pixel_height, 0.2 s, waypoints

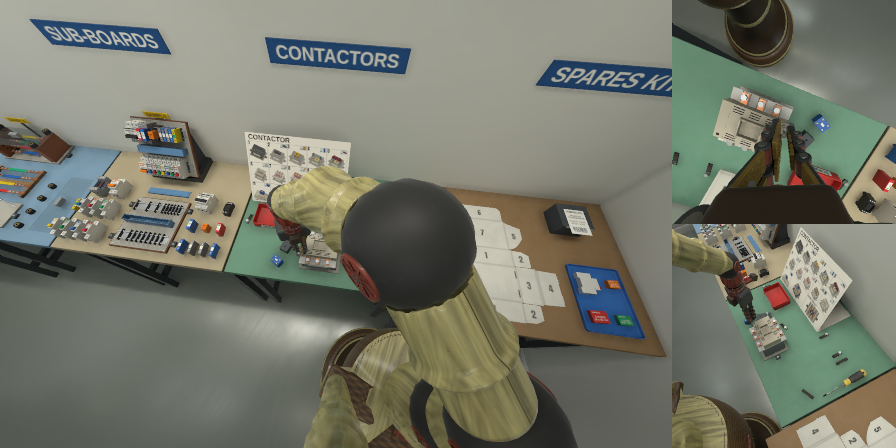R -120 762 320, 0 100 0, -96 0 -28, 8. Camera 933, 0 88 47, 100 0 0

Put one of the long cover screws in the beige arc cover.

R299247165500500500499
